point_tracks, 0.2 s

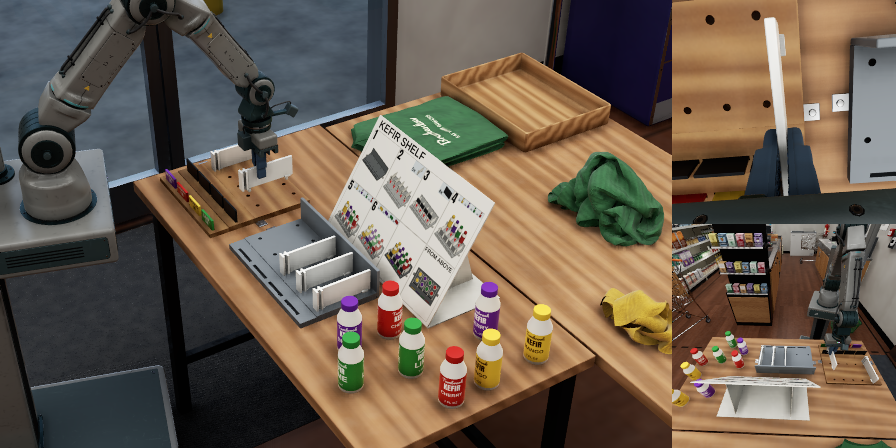R -179 -123 2481, 1 81 58, 52 49 -70, 5. Base. Camera 1438, 0 -82 -58
0: (256.3, 126.2, 2.411)
1: (256.4, 168.0, 2.490)
2: (261.4, 173.0, 2.472)
base: (0.000, 0.000, 0.000)

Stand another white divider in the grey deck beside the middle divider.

0: (264.0, 134.4, 2.363)
1: (264.3, 177.3, 2.440)
2: (268.5, 181.4, 2.425)
